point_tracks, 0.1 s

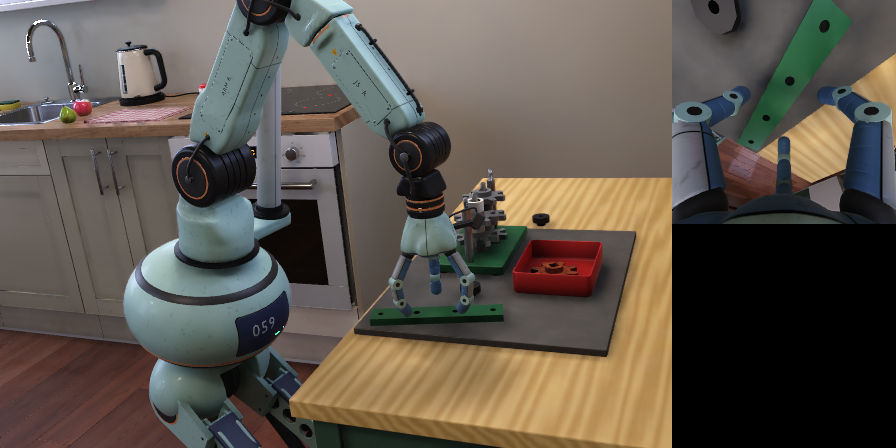R 160 123 1277, 13 94 31, -16 33 -93, 84, tips 0 -50 147, 43 25 146, -43 25 147. Base. Camera 587, -12 -94 -31
0: (426.9, 229.2, 1.239)
1: (435.0, 285.6, 1.325)
2: (432.2, 312.5, 1.229)
3: (0.000, -0.050, 0.147)
4: (0.043, 0.025, 0.146)
5: (-0.043, 0.025, 0.147)
base: (0.000, 0.000, 0.000)

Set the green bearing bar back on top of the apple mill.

0: (427.3, 233.9, 1.242)
1: (435.2, 291.9, 1.321)
2: (432.8, 314.9, 1.239)
3: (0.000, -0.038, 0.147)
4: (0.033, 0.019, 0.147)
5: (-0.033, 0.019, 0.147)
